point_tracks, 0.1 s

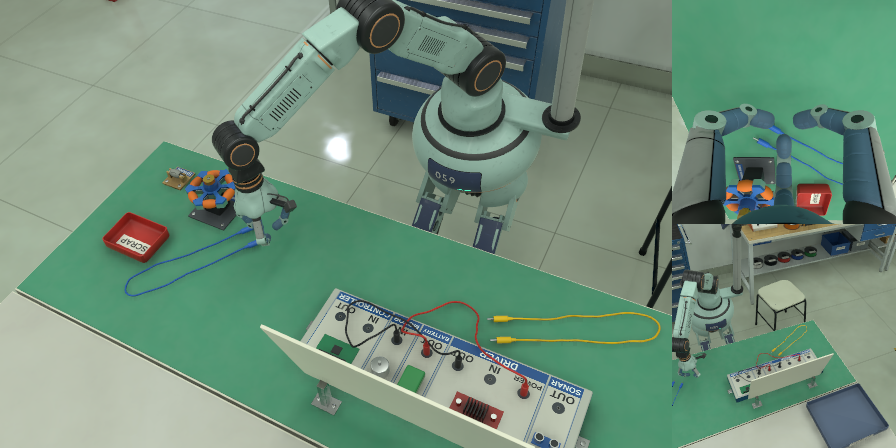R -147 19 1445, 18 67 72, -85 47 -23, 24, tips 0 -20 133, 17 10 132, -17 10 133. Base. Camera 1191, -9 -65 -75
0: (252.8, 192.9, 1.359)
1: (276.3, 227.1, 1.450)
2: (258.6, 236.7, 1.440)
3: (0.000, -0.020, 0.133)
4: (0.017, 0.010, 0.132)
5: (-0.017, 0.010, 0.133)
base: (0.000, 0.000, 0.000)

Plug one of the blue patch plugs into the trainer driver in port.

0: (238.0, 194.4, 1.378)
1: (266.8, 224.0, 1.470)
2: (249.7, 234.2, 1.465)
3: (0.000, -0.021, 0.133)
5: (-0.017, 0.010, 0.132)
